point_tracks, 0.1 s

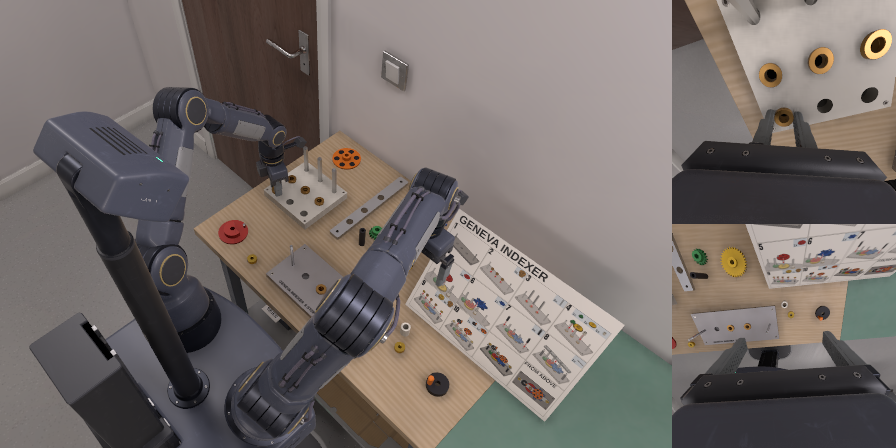R 171 79 1182, -1 62 79, 69 57 -44, 110. L -175 -106 1669, 0 61 79, 40 72 -56, 27. Base. Camera 1292, 0 -61 -79
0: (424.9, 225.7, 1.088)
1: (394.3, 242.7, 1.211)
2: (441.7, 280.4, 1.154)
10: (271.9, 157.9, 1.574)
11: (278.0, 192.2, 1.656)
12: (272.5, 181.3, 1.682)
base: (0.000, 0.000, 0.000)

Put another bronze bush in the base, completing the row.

0: (424.9, 225.6, 1.088)
1: (394.3, 242.5, 1.211)
2: (441.7, 280.3, 1.154)
10: (271.3, 155.3, 1.566)
11: (276.0, 186.8, 1.655)
12: (273.6, 182.1, 1.667)
